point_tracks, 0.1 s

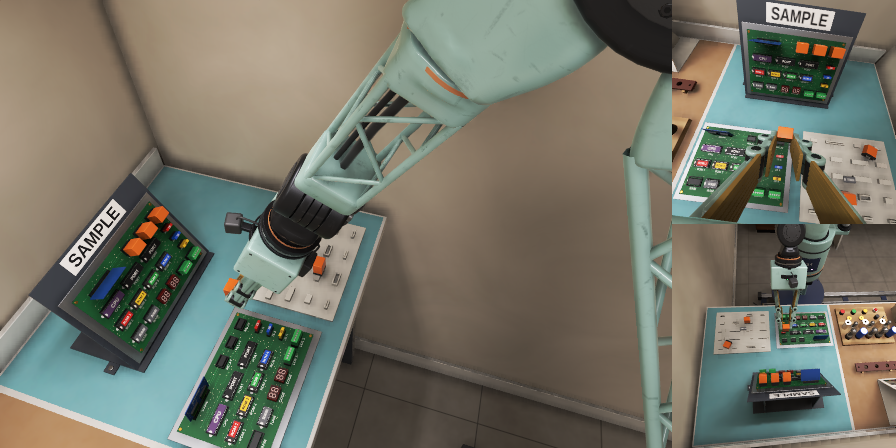R -172 119 878, -43 46 78, 31 -73 60, 26. Camera 907, -1 -64 -77
0: (261.2, 262.7, 0.784)
1: (234.9, 299.0, 0.864)
2: (245.7, 278.4, 0.891)

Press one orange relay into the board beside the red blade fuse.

0: (261.8, 268.6, 0.793)
1: (235.2, 301.0, 0.875)
2: (243.7, 284.6, 0.897)
